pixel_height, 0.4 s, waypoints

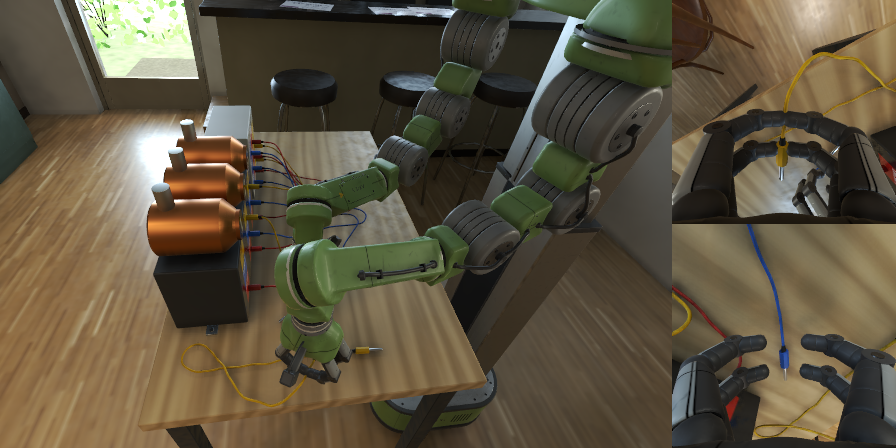R -30 635 474, -3 100 -2, 69 1 -72, 33, tips 19 -24 131, 18 25 130, -18 25 131, -18 -25 131. L -5 579 285, 2 100 3, -93 0 37, 0, tips 18 6 130, 18 -5 130, -18 -13 128, -18 10 128. Base. Camera 672, 4 66 75, 100 -6 0

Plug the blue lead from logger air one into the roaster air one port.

R304296033500500500499t500501500i500498500m500498500r500502500 L312364093500499500500t500482485i500530474m500529479r500471477 B500500500
